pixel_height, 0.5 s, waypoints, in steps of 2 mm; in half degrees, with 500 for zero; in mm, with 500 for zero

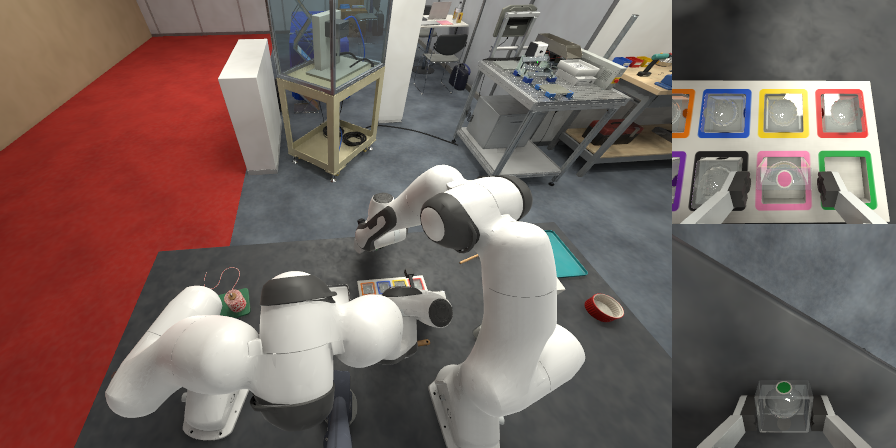R 162 896 649, 0 100 0, 82 0 58, 39. L 252 871 397, -4 85 52, 100 -1 9, 56. Camera 1730, 0 76 65, 100 0 0

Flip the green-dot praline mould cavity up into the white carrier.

R373245417500500500461 L405297430512500502500
